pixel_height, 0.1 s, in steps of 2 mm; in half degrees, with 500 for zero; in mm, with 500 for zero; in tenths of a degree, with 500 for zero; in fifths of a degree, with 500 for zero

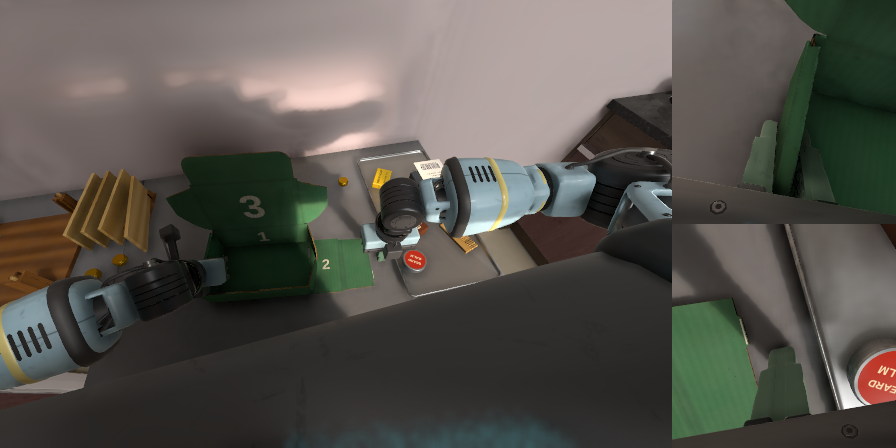R 109 544 281, -1 100 5, 99 0 13, 0. L -282 532 252, -9 81 58, 99 1 13, 14. Base. Head -14 56. Camera 1356, 0 82 57, 100 0 0

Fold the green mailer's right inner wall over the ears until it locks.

R379255404500500500500 L216267403504500501498 B500500500
